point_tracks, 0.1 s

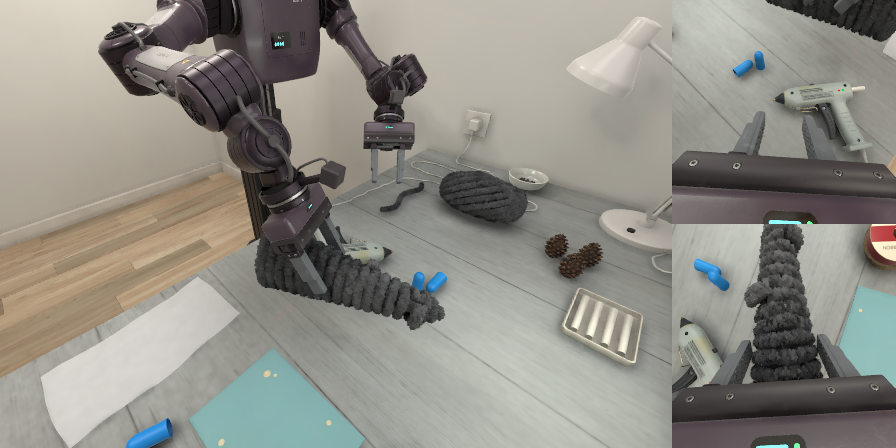R -12 67 477, 42 81 40, -34 55 -76, 76. L 114 -104 677, -5 99 -11, -100 -4 8, 44. Camera 473, -1 -81 -58
0: (290.7, 201.6, 0.429)
1: (337.4, 246.7, 0.514)
2: (315.2, 287.3, 0.441)
10: (387.6, 125.2, 0.690)
11: (371.7, 176.1, 0.680)
12: (400.3, 176.9, 0.675)

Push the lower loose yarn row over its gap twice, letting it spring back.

0: (280.4, 207.5, 0.415)
1: (332.0, 257.5, 0.491)
2: (298.8, 297.9, 0.424)
10: (387.8, 125.1, 0.690)
11: (364.6, 175.8, 0.681)
12: (407.9, 177.1, 0.673)
